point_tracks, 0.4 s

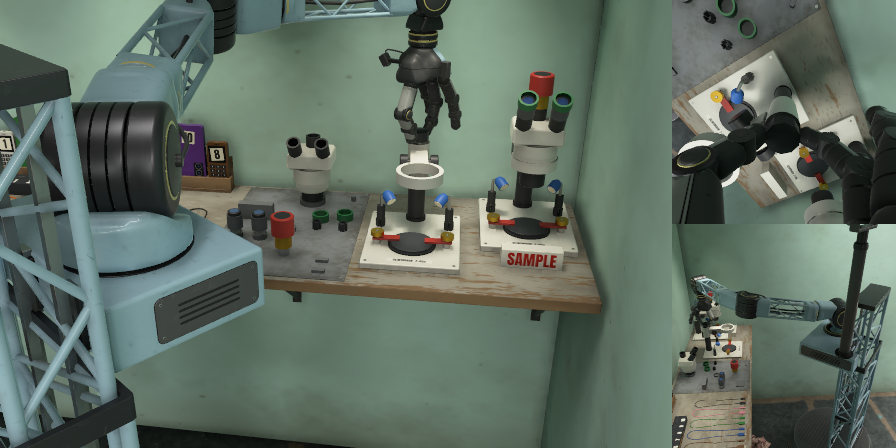R 178 -201 1590, 1 91 42, 64 -33 69, 32, tips 0 -30 176, 30 97 176, 0 25 178, -30 94 176. Base. Camera 717, -1 -90 -43
0: (420.8, 72.1, 1.539)
1: (411.7, 131.2, 1.572)
2: (425.7, 125.2, 1.608)
3: (0.000, -0.030, 0.176)
4: (0.030, 0.097, 0.176)
5: (0.000, 0.025, 0.178)
6: (-0.030, 0.094, 0.176)
base: (0.000, 0.000, 0.000)

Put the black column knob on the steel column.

0: (421.1, 71.7, 1.541)
1: (414.3, 131.3, 1.569)
2: (423.0, 124.2, 1.614)
3: (0.000, -0.031, 0.176)
5: (0.000, 0.026, 0.178)
